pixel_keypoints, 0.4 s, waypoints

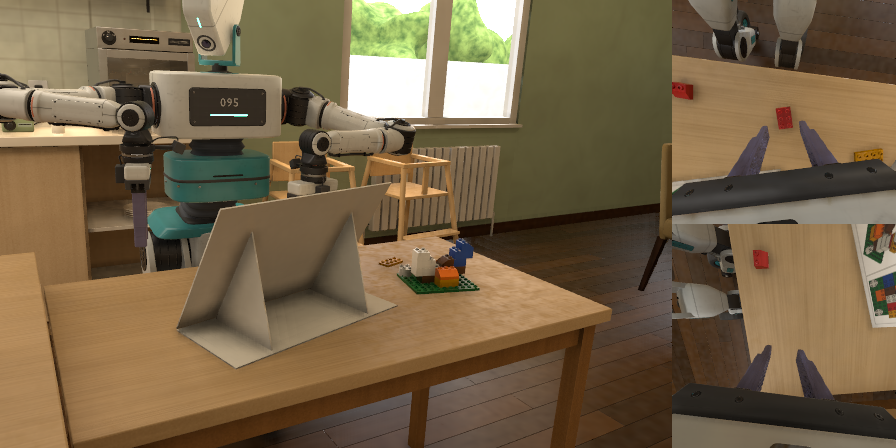R -421 29 1245, -4 97 26, 27 26 -93, 46. L -63 53 1452, -5 97 25, 71 -15 69, 56. Base. Camera 482, 4 -97 -26

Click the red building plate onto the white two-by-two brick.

L476484509485548508463557509 B500500500
